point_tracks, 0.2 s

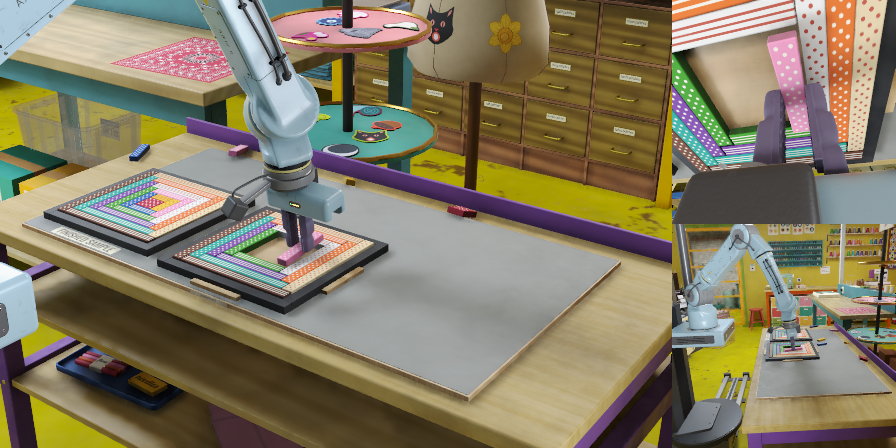R -56 20 1388, 8 87 49, 80 24 -55, 15. Base. Camera 1352, -1 -91 -41
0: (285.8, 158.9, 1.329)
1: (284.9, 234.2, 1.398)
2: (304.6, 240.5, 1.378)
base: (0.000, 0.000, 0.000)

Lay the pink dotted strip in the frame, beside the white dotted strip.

0: (285.8, 162.7, 1.330)
1: (289.1, 239.1, 1.395)
2: (300.5, 242.8, 1.383)
